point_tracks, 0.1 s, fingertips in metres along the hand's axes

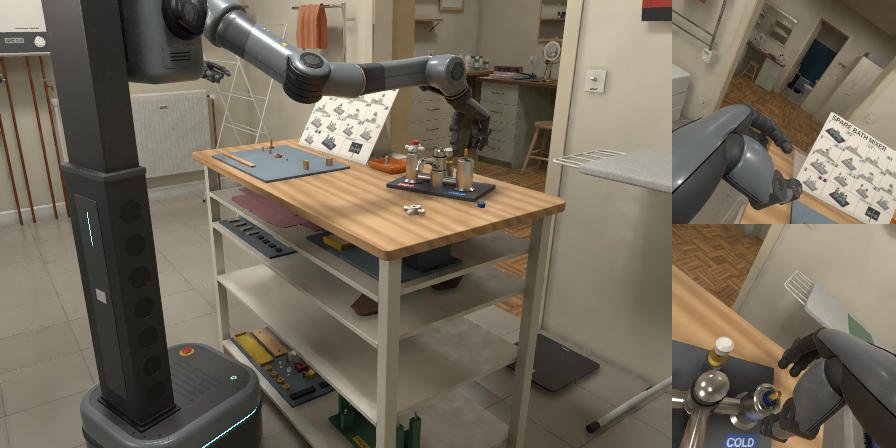R 343 -205 1473, 0 95 32, 84 -17 51, 62, tips 16 7 124, 27 85 125, 6 86 125, -13 40 67. L -419 -544 2074, 83 49 -27, -46 30 -84, 19, tips 17 -22 124, 26 -71 125, 6 -44 75, -13 -40 67. Base. Camera 1288, -1 -94 -34
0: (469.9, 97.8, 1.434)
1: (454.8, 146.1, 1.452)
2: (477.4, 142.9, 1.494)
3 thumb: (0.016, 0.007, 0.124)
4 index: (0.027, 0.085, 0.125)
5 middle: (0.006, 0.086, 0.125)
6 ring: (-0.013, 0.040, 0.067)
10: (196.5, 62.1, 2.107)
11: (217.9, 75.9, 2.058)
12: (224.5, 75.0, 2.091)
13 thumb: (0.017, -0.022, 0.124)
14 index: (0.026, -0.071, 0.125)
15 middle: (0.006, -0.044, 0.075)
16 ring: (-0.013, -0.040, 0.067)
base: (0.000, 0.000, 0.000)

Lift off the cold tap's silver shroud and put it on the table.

0: (469.6, 108.0, 1.442)
1: (455.6, 155.8, 1.462)
2: (476.2, 152.6, 1.500)
3 thumb: (0.016, 0.011, 0.124)
4 index: (0.027, 0.080, 0.125)
5 middle: (0.006, 0.081, 0.125)
10: (196.6, 62.1, 2.107)
11: (218.0, 75.9, 2.058)
12: (224.6, 75.0, 2.090)
13 thumb: (0.017, -0.021, 0.123)
14 index: (0.026, -0.072, 0.125)
16 ring: (-0.013, -0.040, 0.066)
